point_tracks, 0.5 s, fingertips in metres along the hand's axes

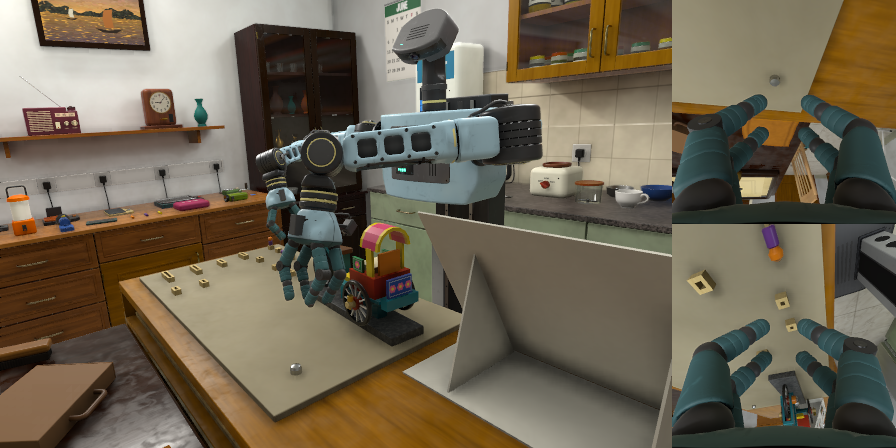R -139 28 1264, 24 97 -7, 93 -21 31, 24, tips 19 -21 131, 19 20 131, -19 20 131, -19 -20 131. L -43 111 687, -10 99 -1, 72 7 -69, 30, tips 19 23 131, 19 -23 131, -19 -24 131, -19 23 131. Base. Camera 404, -6 -97 -23
0: (277.8, 193.1, 1.273)
1: (280.1, 234.2, 1.257)
2: (294.7, 230.9, 1.271)
3 thumb: (0.019, -0.021, 0.131)
4 index: (0.019, 0.020, 0.131)
5 middle: (-0.019, 0.020, 0.131)
6 ring: (-0.019, -0.020, 0.131)
10: (315.6, 217.8, 0.687)
11: (318.6, 295.9, 0.669)
12: (297.3, 290.1, 0.704)
13 thumb: (0.019, 0.023, 0.131)
14 index: (0.019, -0.023, 0.131)
15 middle: (-0.019, -0.024, 0.131)
16 ring: (-0.019, 0.023, 0.131)
base: (0.000, 0.000, 0.000)

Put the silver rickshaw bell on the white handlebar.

0: (279.5, 200.7, 1.299)
1: (278.2, 241.1, 1.305)
2: (290.9, 238.1, 1.330)
6 ring: (-0.019, -0.021, 0.131)
10: (298.4, 267.8, 0.690)
11: (300.8, 347.2, 0.669)
12: (275.7, 339.8, 0.696)
14 index: (0.019, -0.024, 0.131)
16 ring: (-0.019, 0.024, 0.131)
